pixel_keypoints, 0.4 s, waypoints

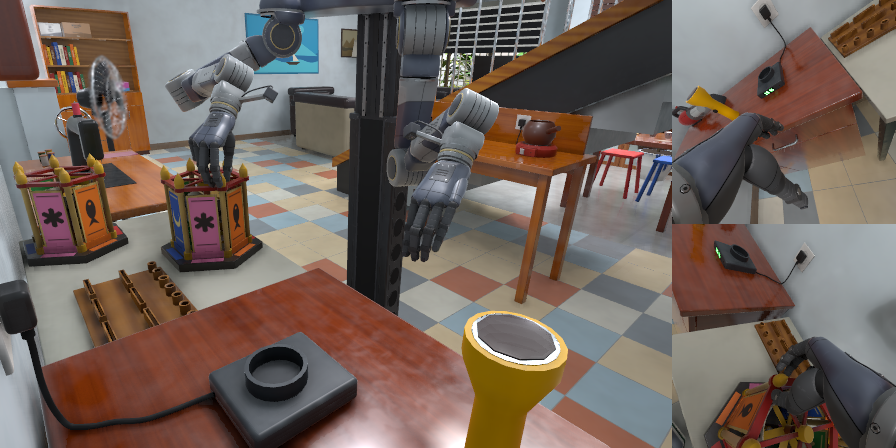R -248 -99 880, -1 93 37, -29 35 -89, 28, tips 14 25 124, 24 68 125, 6 68 126, -10 42 61, -21 40 56. L 157 27 716, -1 93 37, 60 -29 74, 96, tips 15 12 123, 21 -106 124, 4 -106 125, -13 -107 122, -28 -104 102. Base. Camera 1181, 1 -93 -37

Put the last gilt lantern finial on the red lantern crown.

R379339496391419499378429493t501500499i500500500m500501500r499500503l500500502 L594422500 B500500500
